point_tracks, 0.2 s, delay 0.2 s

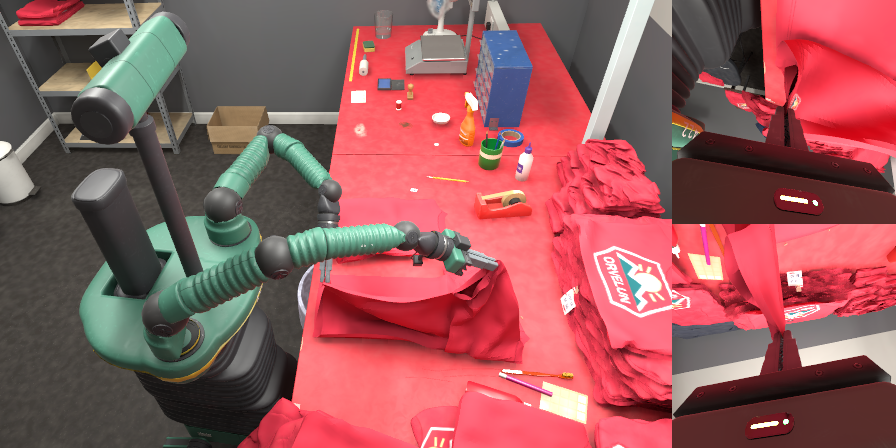R 396 102 1261, 89 28 36, -9 -67 73, 3. L -32 162 1458, -5 99 -9, 99 4 -13, 4. Base. Camera 1275, -5 -73 -68
0: (452.1, 250.6, 1.217)
1: (491.0, 266.2, 1.252)
2: (488.2, 259.7, 1.269)
10: (326.5, 237.2, 1.468)
11: (328.2, 277.9, 1.456)
12: (320.3, 277.4, 1.459)
base: (0.000, 0.000, 0.000)

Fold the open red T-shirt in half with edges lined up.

0: (452.3, 251.9, 1.213)
1: (491.4, 267.6, 1.248)
2: (488.5, 260.9, 1.265)
10: (326.6, 237.6, 1.467)
11: (327.9, 278.3, 1.455)
12: (320.8, 277.9, 1.457)
base: (0.000, 0.000, 0.002)
